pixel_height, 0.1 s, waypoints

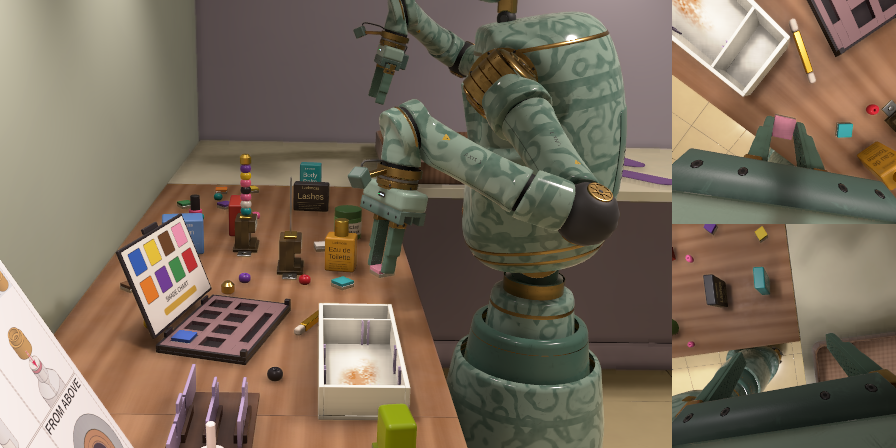R 106 261 1987, -26 96 -2, -10 0 100, 110. L 81 414 1193, -15 99 -8, -48 0 87, 28. Base. Camera 499, 1 28 96, 100 -2 0

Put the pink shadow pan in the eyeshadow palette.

R376094239500501499500 L331253097501529500495 B500500500
